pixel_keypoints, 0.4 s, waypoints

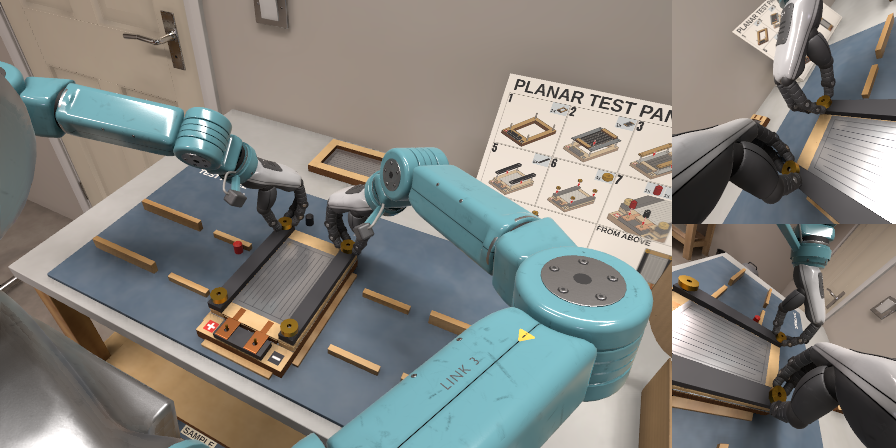R 21 33 780, 0 74 67, -63 -52 57, 16, tips 11 31 124, 24 62 125, 6 62 124. L -92 -6 824, 0 74 67, -81 39 -43, 14, tips 19 -33 123, 24 -64 125, 5 -61 124. Base. Camera 614, 0 -74 -67

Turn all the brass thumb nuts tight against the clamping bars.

R513442500514534504509523495t510529488i497487495m500488494 L442409499441495505452492493t497474489i498514495m500510496 B500500500
